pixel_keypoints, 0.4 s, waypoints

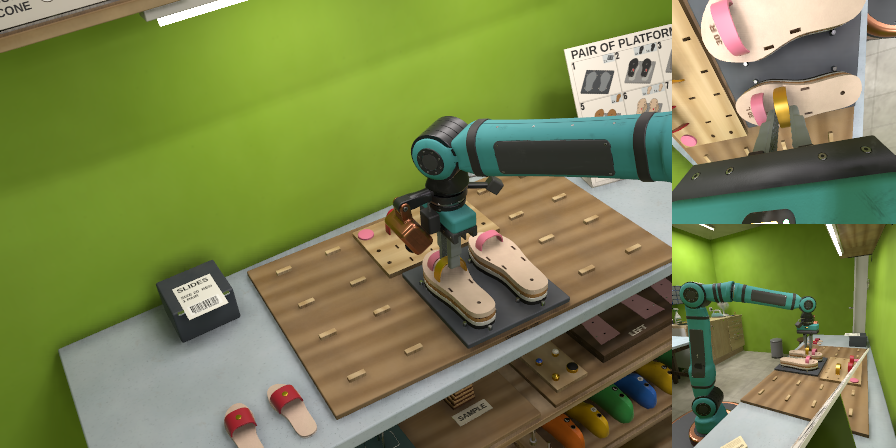R 202 59 1285, 13 80 58, 42 49 -77, 17. Camera 1746, -13 -80 -58

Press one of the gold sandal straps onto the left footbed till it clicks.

R609467502604538506619561497
